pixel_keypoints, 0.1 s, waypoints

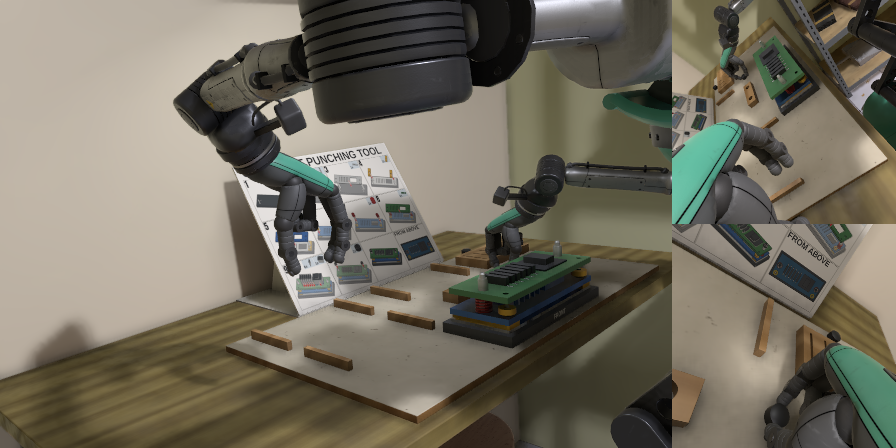R 335 89 1273, 7 98 21, -49 -15 86, 8, tips 15 31 124, 15 64 125, 6 44 69, -10 40 61, -21 39 55. L -26 40 761, 9 98 18, -72 19 -67, 48, tips 15 -15 124, 23 -78 125, 7 -78 126, -10 -40 66, -21 -39 59. Base. Camera 1178, -9 -98 -18

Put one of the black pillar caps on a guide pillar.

R665477499669566503662563497t501509497i501491498m500500497r500500498l500500499 L467399500455559498499538502t500500500i500500500m500500500r500500499l500500500 B500500500
